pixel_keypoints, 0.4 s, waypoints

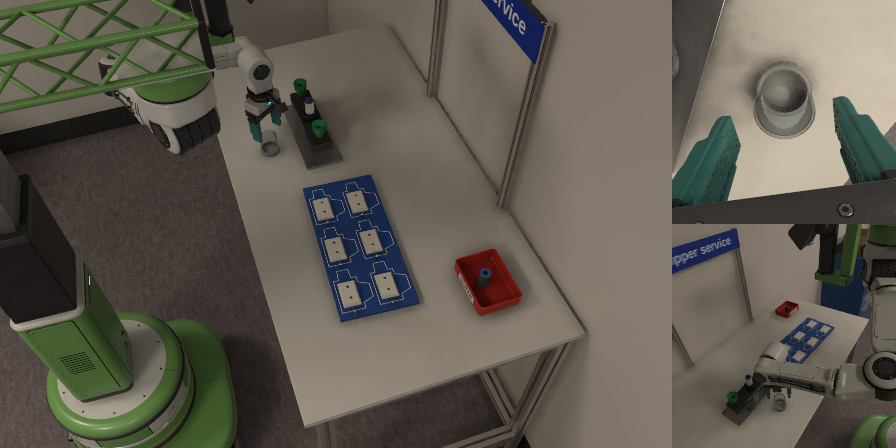R -196 -270 1823, 4 62 79, -59 65 -48, 72. Base. Camera 1348, -4 -62 -79

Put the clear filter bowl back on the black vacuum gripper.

R428331525443364523423392524 B500500500
